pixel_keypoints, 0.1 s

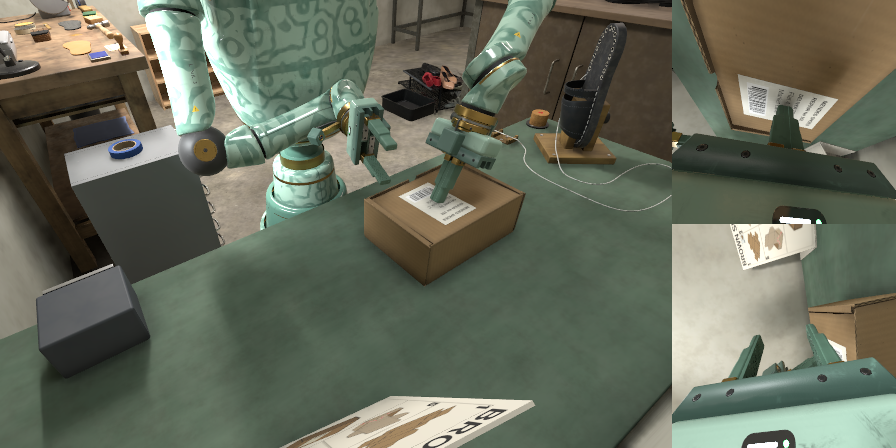R 84 -105 656, 33 68 -65, -5 71 71, 60. L 182 -51 685, -30 87 39, 57 49 -66, 0. Base. Camera 502, -5 -78 -63

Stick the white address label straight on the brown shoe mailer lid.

R508356447536382437530443442 L629363508604463508595456507 B500500500
